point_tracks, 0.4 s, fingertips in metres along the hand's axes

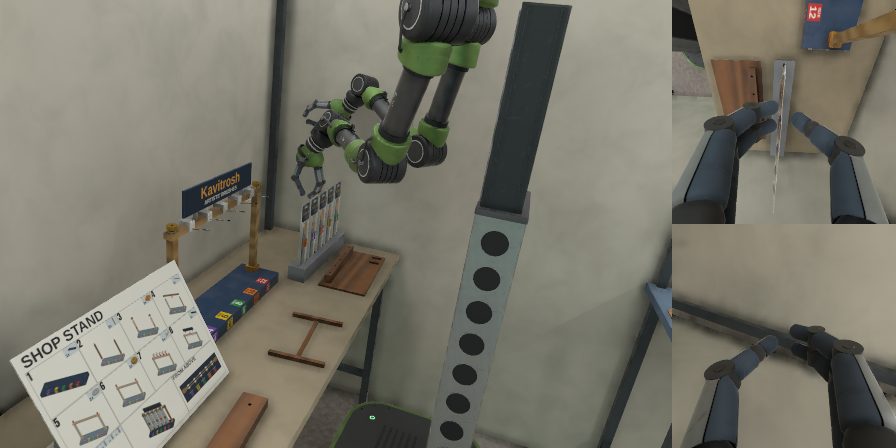R -97 -383 1828, -96 13 26, -26 -80 -54, 13, tips 0 -16 146, 12 15 147, -12 15 147. L -92 -102 1634, -9 93 35, -93 -21 31, 14, tips 0 16 145, 12 -15 146, -12 -15 146. Base. Camera 794, 10 -93 -36
0: (340.0, 110.0, 1.797)
1: (309.2, 120.5, 1.837)
2: (306.6, 112.0, 1.819)
3 thumb: (0.000, -0.016, 0.146)
4 index: (0.012, 0.015, 0.147)
5 middle: (-0.012, 0.015, 0.147)
10: (309.2, 154.4, 1.592)
11: (301.6, 190.1, 1.639)
12: (311.2, 192.1, 1.628)
13 thumb: (0.000, 0.016, 0.145)
14 index: (0.012, -0.015, 0.146)
15 middle: (-0.012, -0.015, 0.146)
base: (0.000, 0.000, 0.000)

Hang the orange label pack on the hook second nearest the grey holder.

10: (309.0, 157.3, 1.595)
11: (301.8, 192.8, 1.643)
12: (311.3, 194.8, 1.632)
